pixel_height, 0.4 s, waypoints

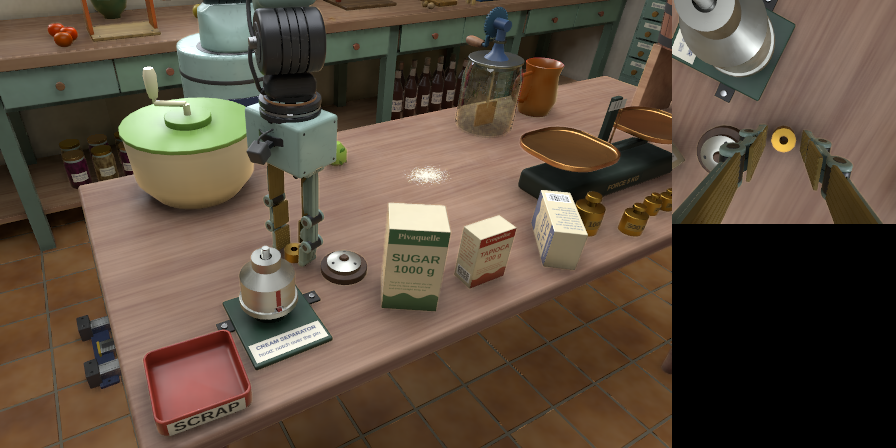R -61 524 691, -1 100 -1, -74 0 67, 51. Camera 555, 1 57 82, 100 -2 0

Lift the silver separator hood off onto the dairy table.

R290215094501540500508
